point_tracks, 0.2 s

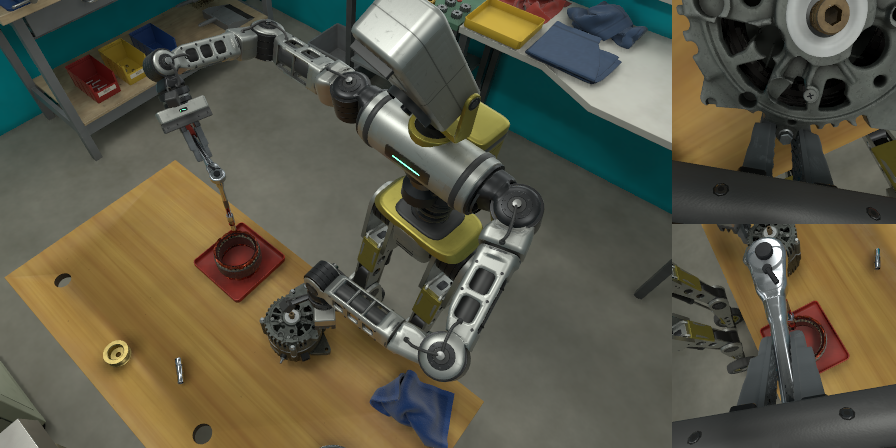R -307 -161 1091, 35 88 31, -84 44 -31, 13. L -26 235 1154, 1 58 82, -6 -81 58, 14. Base. Camera 1176, 0 -58 -82
0: (178.3, 103.7, 1.054)
1: (208.6, 150.7, 1.096)
2: (195.4, 156.4, 1.086)
10: (322.6, 296.9, 1.056)
11: (323.9, 312.5, 1.164)
12: (324.6, 325.6, 1.144)
base: (0.000, 0.000, 0.000)

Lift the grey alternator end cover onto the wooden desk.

0: (178.4, 103.0, 1.053)
1: (206.1, 151.2, 1.093)
2: (198.1, 154.7, 1.087)
10: (324.1, 296.1, 1.053)
11: (324.2, 314.5, 1.157)
12: (324.5, 322.2, 1.145)
